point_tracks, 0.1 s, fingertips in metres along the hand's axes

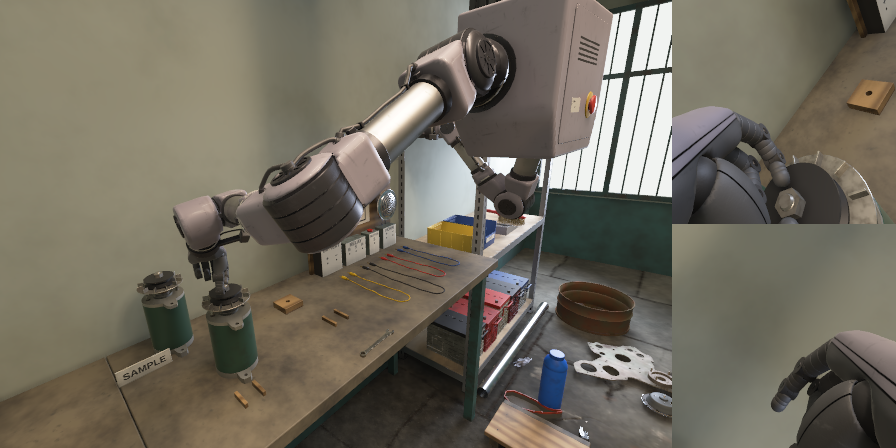R 200 -298 1212, -65 55 53, -62 -78 6, 22, tips 15 21 124, 23 72 125, 5 44 74, -11 40 66, -27 37 60. L -264 153 755, 6 96 27, 32 24 -92, 13, tips 16 -27 109, 23 -66 110, 5 -43 74, -11 -40 66, -27 -37 59. Base. Camera 556, -6 -96 -29
0: (413.3, 120.1, 1.149)
1: (392.0, 147.6, 1.210)
2: (385.0, 139.0, 1.213)
3 thumb: (0.015, 0.021, 0.124)
4 index: (0.023, 0.072, 0.125)
5 middle: (0.005, 0.044, 0.074)
6 ring: (-0.011, 0.040, 0.066)
7 little: (-0.027, 0.037, 0.060)
10: (213.0, 239.7, 0.723)
11: (221.5, 291.5, 0.740)
12: (221.6, 285.5, 0.770)
13 thumb: (0.016, -0.027, 0.109)
14 index: (0.023, -0.066, 0.110)
15 middle: (0.005, -0.043, 0.074)
16 ring: (-0.011, -0.040, 0.066)
17 little: (-0.027, -0.037, 0.059)
base: (0.000, 0.000, 0.000)

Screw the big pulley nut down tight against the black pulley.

0: (413.3, 120.1, 1.149)
1: (392.0, 147.5, 1.211)
2: (385.0, 139.0, 1.213)
4 index: (0.022, 0.072, 0.125)
6 ring: (-0.012, 0.040, 0.065)
10: (213.8, 239.6, 0.721)
11: (224.9, 290.6, 0.743)
12: (219.4, 285.9, 0.768)
